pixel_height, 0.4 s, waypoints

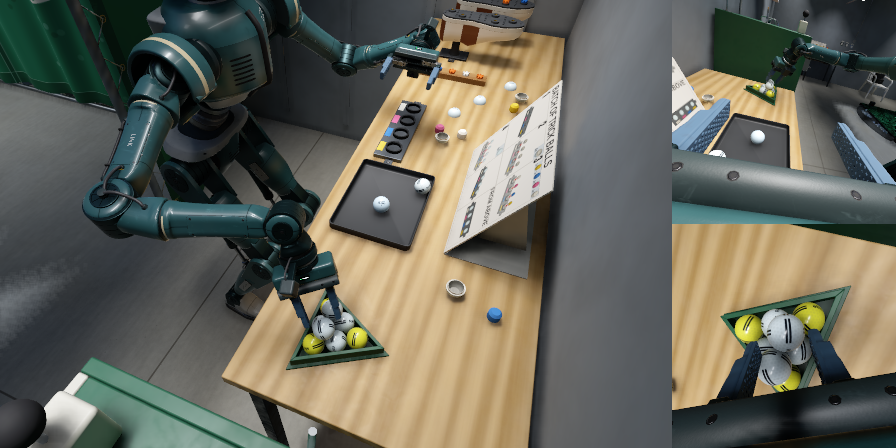R -29 709 398, 27 90 -34, -96 22 -18, 51. L 176 545 977, -38 7 -92, -93 -3 37, 110. Base. Camera 794, 0 75 67, 100 0 0

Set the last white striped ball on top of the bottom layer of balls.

R335270117500483502500 L405078249 B500500500
